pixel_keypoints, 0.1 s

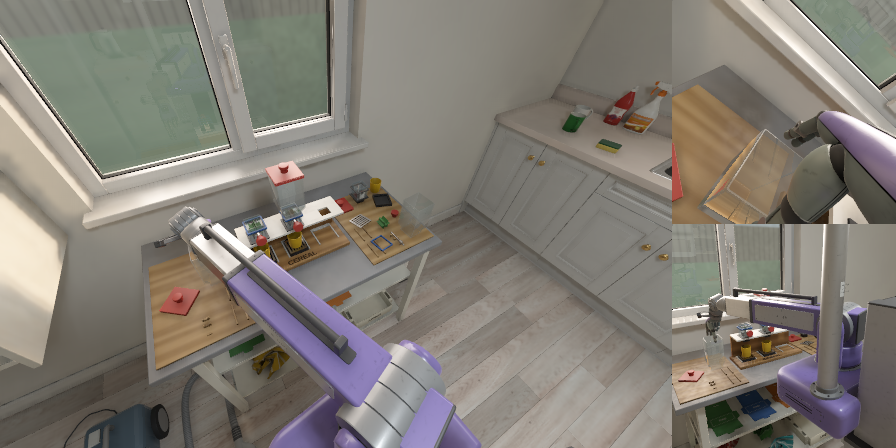R -448 73 898, -1 71 71, -47 -63 62, 93, tips 15 -10 122, 24 104 119, 6 105 122, -9 31 79, -18 32 70. Base. Camera 874, 0 -71 -71

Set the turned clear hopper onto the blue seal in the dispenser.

R354498512t500500500i500500500m500500500r500500499l500500500 B500500500
